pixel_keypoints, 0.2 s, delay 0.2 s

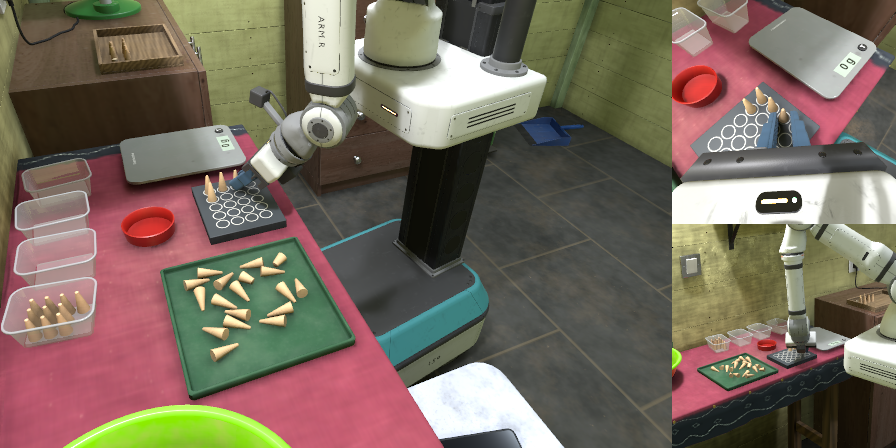R -166 -79 845, -70 34 63, 35 -60 72, 18. Base. Camera 506, 4 -78 -62

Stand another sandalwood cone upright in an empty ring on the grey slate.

R456383480405437480417421481 B500500500
